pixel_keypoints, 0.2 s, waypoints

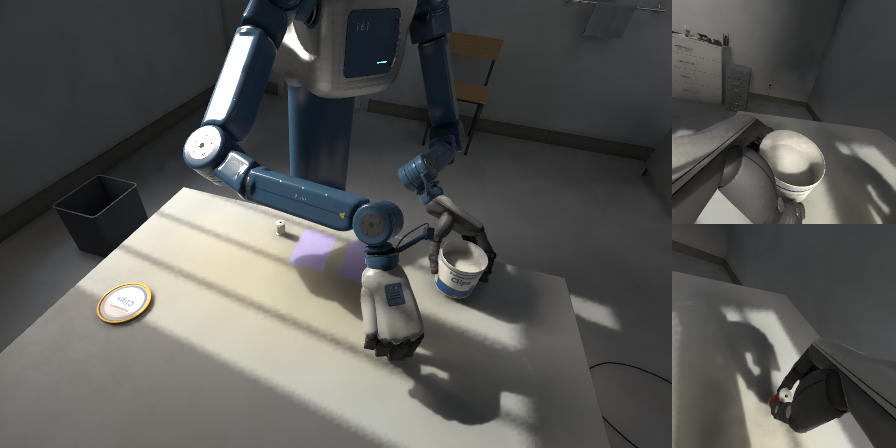R 118 259 743, -6 75 66, 25 65 -72, 3, tips 21 49 177, 22 83 179, 10 64 91, -15 60 82, -31 58 74. L 306 117 893, -15 98 -13, -99 -14 7, 96, tips 19 -13 177, 29 -133 180, 5 -129 177, -17 -129 173, -39 -131 153. Camera 717, 6 -75 -66

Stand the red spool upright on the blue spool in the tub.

R568614471556661471559672477t500508498i501491498m500500500r500500500l501500500 L626484479601551481642559479t503473497i501504500m501515499r500501500l500499501
